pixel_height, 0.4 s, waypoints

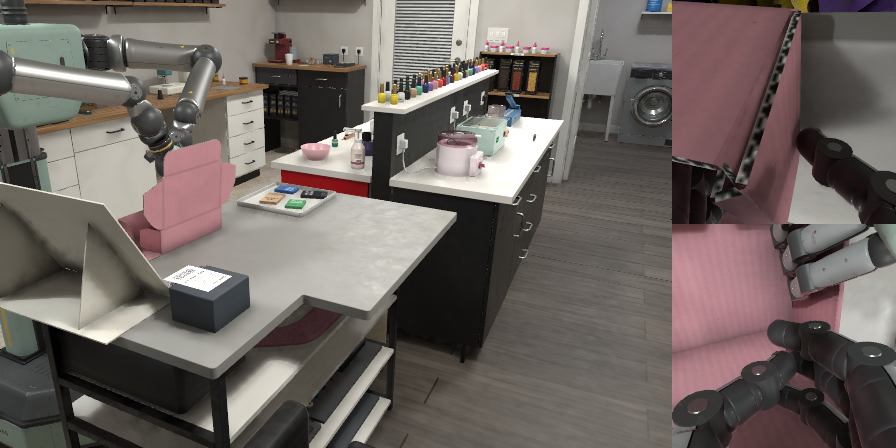R -392 472 1433, 29 91 30, 44 -40 80, 0, tips 0 -1 143, 23 0 143, 0 10 149, -23 -3 144. L -386 560 1513, 30 84 -44, 61 18 77, 15, tips 0 17 145, 23 -19 146, 0 -16 147, -23 -13 147. Base. Camera 588, 0 36 93, 100 -1 0

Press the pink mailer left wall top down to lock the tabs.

R188194116500500500501t500507496i500501501m500486495r500501500 L200214027500500500485t500489496i500504499m500506497r500505497 B500500500
